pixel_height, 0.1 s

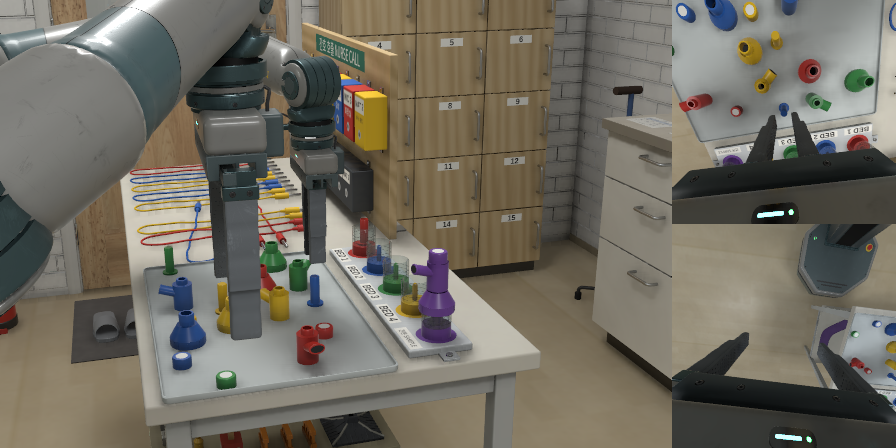R -92 289 693, 0 100 0, -23 0 97, 128. L -39 447 1229, 0 100 1, -23 -1 97, 28. Base. Camera 540, 0 31 95, 100 1 0

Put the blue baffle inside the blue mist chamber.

R235290251500500500500 L314254087500500500500 B500500500
